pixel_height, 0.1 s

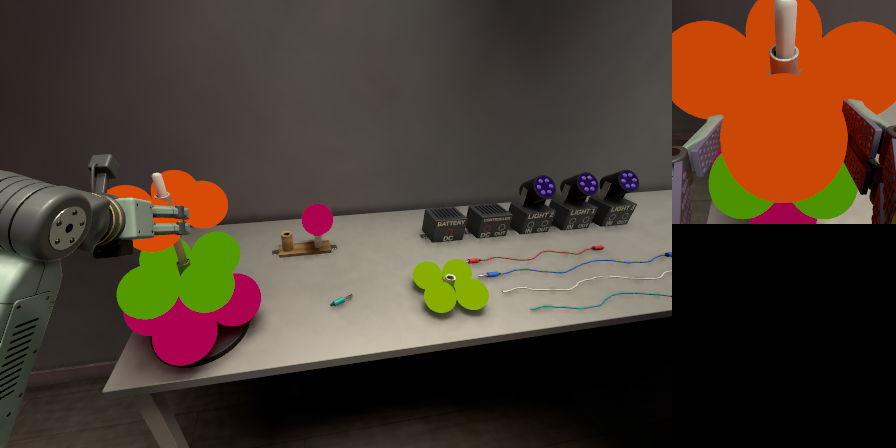R -310 260 451, -13 52 85, 99 0 16, 87. Base. Head -9 30. Camera 585, 0 50 87, 100 0 0

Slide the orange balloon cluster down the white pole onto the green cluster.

R159241288500500500494 B500500500
